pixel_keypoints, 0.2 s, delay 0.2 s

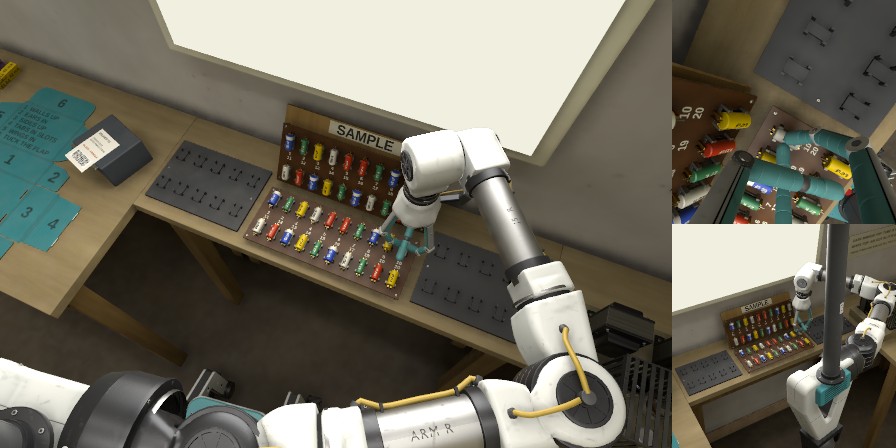R 144 40 923, 2 46 89, -40 82 -42, 32, tips 0 53 154, 7 3 198, -7 3 199. Base. Camera 873, -2 -47 -88

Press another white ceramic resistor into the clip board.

R577483494573511493565540496t500500500i491499504m507501501 B500500500
